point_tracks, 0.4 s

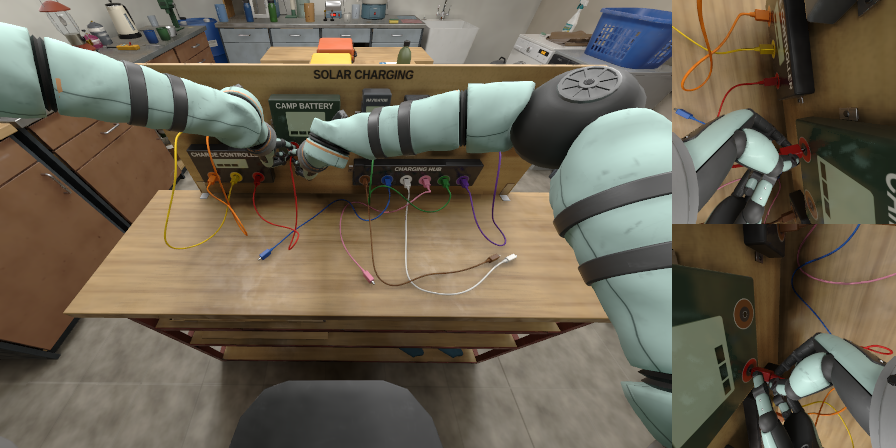R -105 -163 550, -69 -47 55, 17 64 75, 1, tips 13 29 104, 13 49 105, 5 37 62. L -114 -181 561, 59 -32 74, 49 -58 -64, 3, tips 13 -29 104, 13 -51 105, 6 -38 53. Base. Head 0 42. Camera 504, 0 -65 -76
0: (324.4, 173.8, 0.483)
1: (290.8, 153.0, 0.542)
2: (293.4, 160.3, 0.558)
3: (0.013, 0.029, 0.104)
4: (0.013, 0.049, 0.105)
5: (0.005, 0.037, 0.062)
10: (247.5, 155.3, 0.472)
11: (291.4, 147.1, 0.554)
12: (288.0, 154.4, 0.569)
13: (0.013, -0.029, 0.104)
14: (0.013, -0.051, 0.105)
15: (0.006, -0.038, 0.053)
base: (0.000, 0.000, 0.000)
head: (0.001, 0.741)

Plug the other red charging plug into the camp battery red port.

0: (324.5, 172.6, 0.485)
1: (291.0, 152.2, 0.544)
2: (293.6, 159.2, 0.559)
3: (0.013, 0.034, 0.103)
4: (0.014, 0.043, 0.104)
10: (247.8, 154.4, 0.474)
11: (291.3, 146.9, 0.556)
12: (288.4, 153.2, 0.569)
13: (0.017, -0.053, 0.094)
14: (0.018, -0.026, 0.093)
